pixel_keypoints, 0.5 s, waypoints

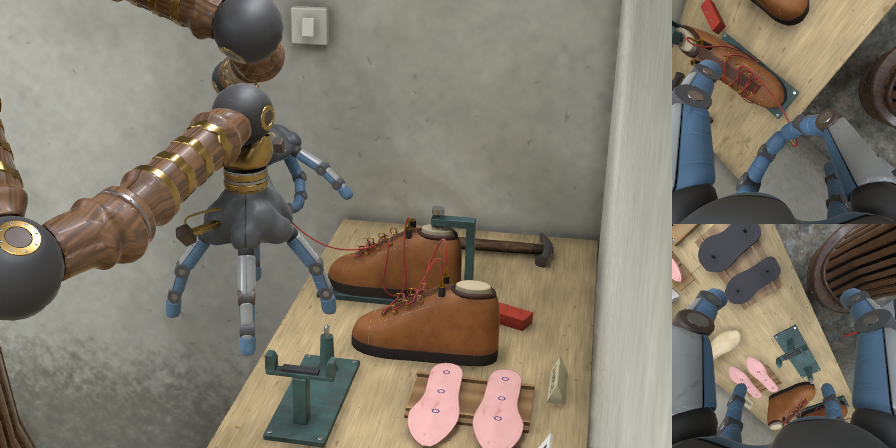R -120 115 1559, 1 92 39, -3 -39 92, 195, tips 0 -110 179, 109 0 179, 0 109 179, -109 0 179. L -76 -27 2162, 43 88 21, -39 38 -84, 0, tips 0 7 163, 117 0 177, 0 -9 164, -116 0 176. Base. Camera 1790, -1 -92 -39

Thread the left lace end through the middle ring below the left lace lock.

R412503500412675500418570500t500500500i500500500m500500500r500500500 L438421527459502532461495535t500484486i500500500m500525477r500500500 B500500500
